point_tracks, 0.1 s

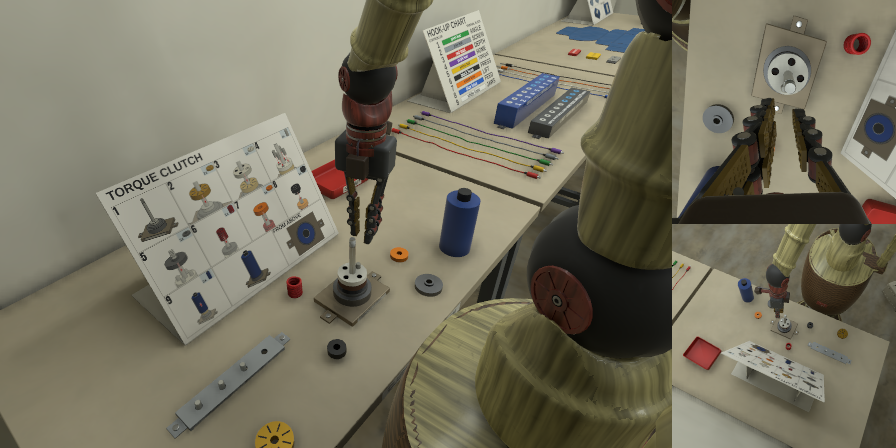R 50 5 801, 1 80 59, -92 -23 33, 18. Base. Camera 638, -2 -80 -60
0: (364.0, 168.7, 0.730)
1: (371.9, 228.4, 0.795)
2: (352.5, 223.6, 0.808)
base: (0.000, 0.000, 0.000)

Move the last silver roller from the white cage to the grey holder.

0: (360.3, 193.0, 0.749)
1: (368.8, 248.7, 0.816)
2: (349.6, 244.3, 0.827)
